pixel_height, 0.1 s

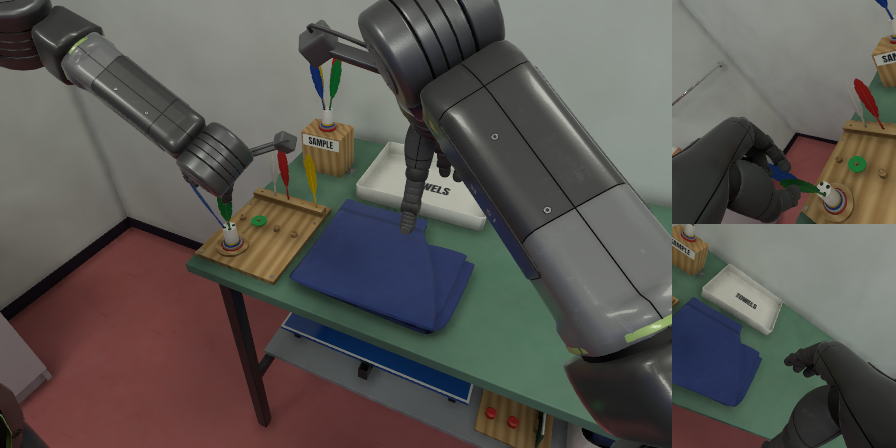R 102 276 379, 0 100 0, 54 0 84, 96, tips 15 -12 123, 21 106 124, 4 106 125, -13 107 122, -28 104 102. L -204 428 601, -9 95 29, 44 30 -84, 7, tips 15 -31 124, 16 -62 125, 7 -44 73, -10 -40 64, -21 -39 58. Base. Camera 608, -1 64 76, 100 1 0

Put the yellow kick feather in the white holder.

R430193331500500500500 L222189181500500500499t500499500i500499500m500500501r500500502l500500501 B500500500
